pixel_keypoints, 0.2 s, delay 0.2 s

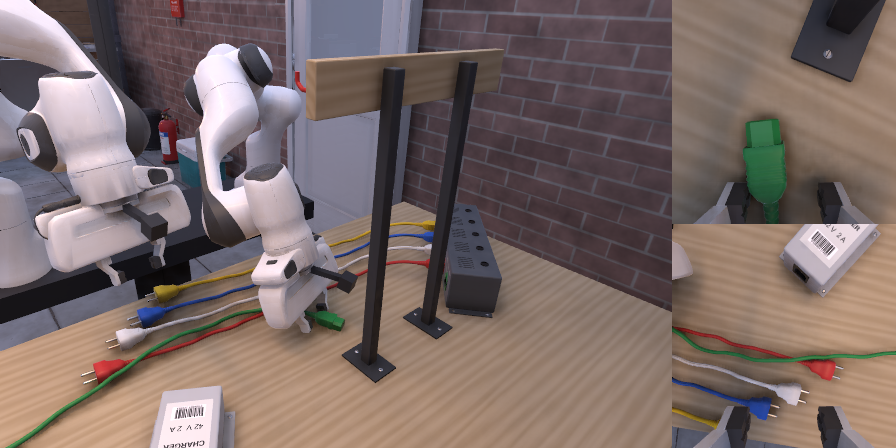R -298 66 665, 21 94 25, -61 33 -72, 48. L -40 169 817, 29 92 28, -44 39 -81, 48. Camera 535, 4 -90 -44

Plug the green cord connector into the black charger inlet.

R287452511332551510291578511 L454511495464614495483586495
